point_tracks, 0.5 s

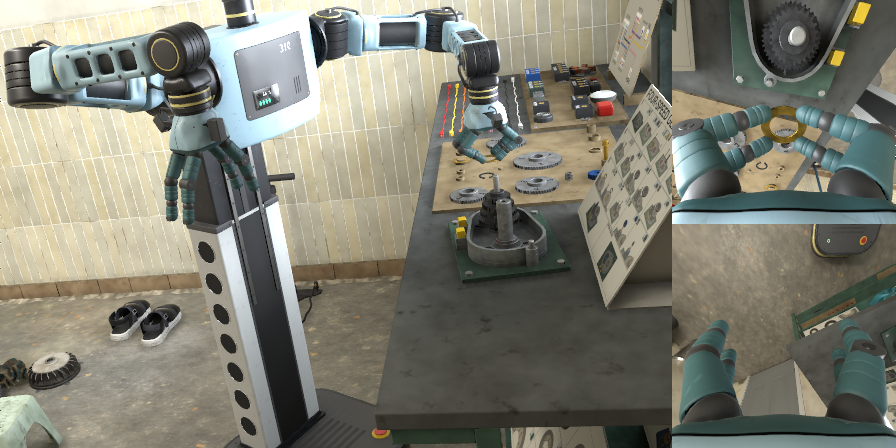R -183 -40 1141, 15 91 38, 62 -38 68, 112, tips 19 -66 131, 19 66 131, -19 66 131, -19 -66 131. L 321 -128 1608, 15 91 39, -98 19 -6, 20, tips 19 18 109, 19 -18 109, -19 -19 109, -19 19 109. Base. Camera 677, -16 -91 -37
0: (194.3, 118.5, 1.096)
1: (178.5, 212.8, 1.096)
2: (243.5, 180.9, 1.186)
3: (0.019, -0.066, 0.131)
4: (0.019, 0.066, 0.131)
5: (-0.019, 0.066, 0.131)
6: (-0.019, -0.066, 0.131)
10: (483.3, 106.5, 1.562)
11: (478.5, 163.6, 1.607)
12: (497.0, 160.1, 1.609)
13: (0.019, 0.018, 0.109)
14: (0.019, -0.018, 0.109)
15: (-0.019, -0.019, 0.109)
16: (-0.019, 0.019, 0.109)
base: (0.000, 0.000, 0.000)

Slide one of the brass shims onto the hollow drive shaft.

0: (194.1, 118.8, 1.096)
1: (178.4, 213.2, 1.096)
2: (243.4, 181.1, 1.185)
10: (493.2, 115.5, 1.429)
11: (491.8, 176.6, 1.475)
12: (505.1, 174.7, 1.473)
13: (0.019, 0.014, 0.106)
14: (0.019, -0.012, 0.105)
15: (-0.019, -0.012, 0.106)
16: (-0.019, 0.012, 0.106)
